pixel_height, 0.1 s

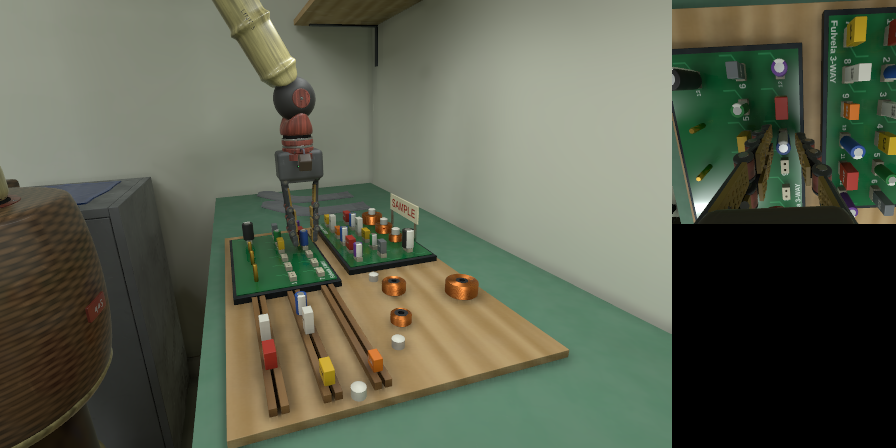R -80 263 748, 0 100 0, 96 0 29, 30. Camera 325, -1 31 95, 100 4 0

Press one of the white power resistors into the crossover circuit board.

R303226075
